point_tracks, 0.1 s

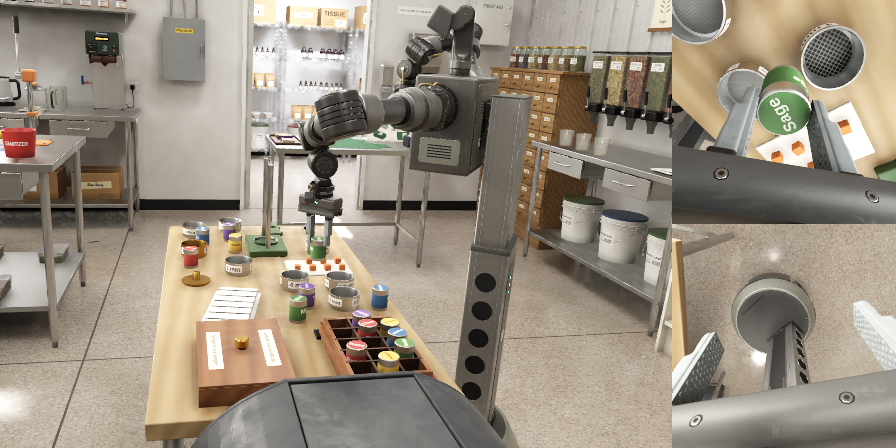R 260 -371 2328, -6 96 26, 79 -12 61, 110. L -46 42 1648, -6 96 27, -84 -19 50, 41. Base. Camera 625, 6 -96 -26
0: (406.3, 92.7, 2.297)
1: (391.0, 125.4, 2.289)
2: (415.7, 124.7, 2.368)
10: (319.9, 195.1, 1.616)
11: (308.4, 236.4, 1.663)
12: (327.2, 241.0, 1.632)
base: (0.000, 0.000, 0.000)

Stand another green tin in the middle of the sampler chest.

0: (406.4, 92.8, 2.297)
1: (391.1, 125.5, 2.289)
2: (415.8, 124.7, 2.368)
10: (325.2, 200.1, 1.565)
11: (314.3, 243.0, 1.610)
12: (331.3, 247.2, 1.583)
